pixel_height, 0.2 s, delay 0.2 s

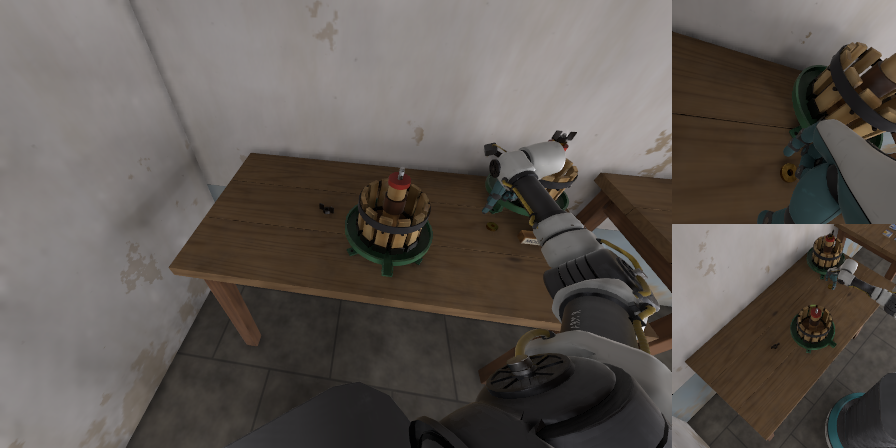R 479 511 585, -18 98 -5, 57 15 81, 46, tips 15 5 124, 15 89 126, 6 44 74, -10 40 66, -21 39 59. Base. Head -26 43. Camera 632, 2 72 69, 100 -2 0

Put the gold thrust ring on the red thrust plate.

R506214078515534493500t500500500m500500500r500500499l500500500 B500500500 E500500
